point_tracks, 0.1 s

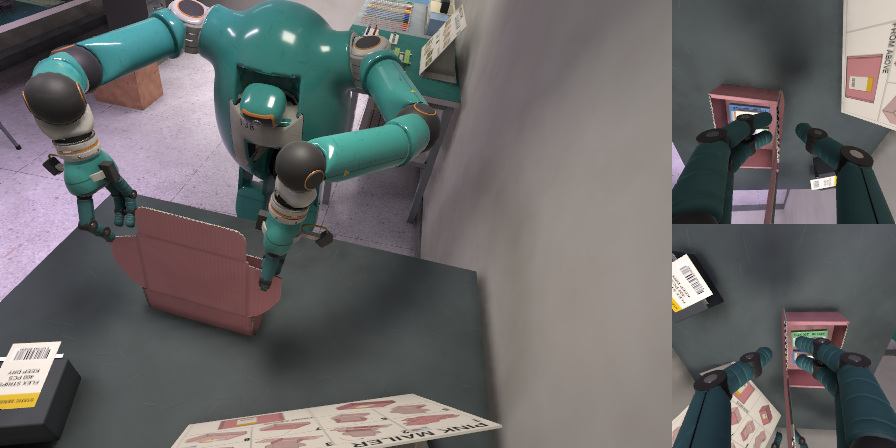R -397 4 703, 3 79 61, 19 -61 77, 25, tips 0 -22 145, 12 20 146, -12 21 146. L -121 90 695, -30 73 61, -11 61 -79, 25, tips 0 22 146, 12 -21 147, -12 -21 147. Base. Camera 1558, 12 -72 -68
0: (87.6, 167.1, 0.629)
1: (107.2, 233.2, 0.685)
2: (122.7, 218.0, 0.720)
3: (0.000, -0.022, 0.145)
4: (0.012, 0.020, 0.146)
5: (-0.012, 0.021, 0.146)
10: (282.3, 224.4, 0.622)
11: (264.4, 282.7, 0.678)
12: (270.6, 264.7, 0.713)
13: (0.000, 0.022, 0.146)
14: (0.012, -0.021, 0.147)
15: (-0.012, -0.021, 0.147)
base: (0.000, 0.000, 0.000)

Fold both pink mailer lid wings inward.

0: (91.4, 180.3, 0.646)
1: (109.9, 243.9, 0.702)
2: (125.1, 228.7, 0.736)
3: (0.000, -0.022, 0.146)
4: (0.012, 0.020, 0.147)
5: (-0.012, 0.021, 0.147)
10: (281.2, 232.0, 0.634)
11: (263.8, 288.9, 0.689)
12: (269.8, 270.9, 0.724)
13: (0.000, 0.021, 0.146)
15: (-0.012, -0.020, 0.147)
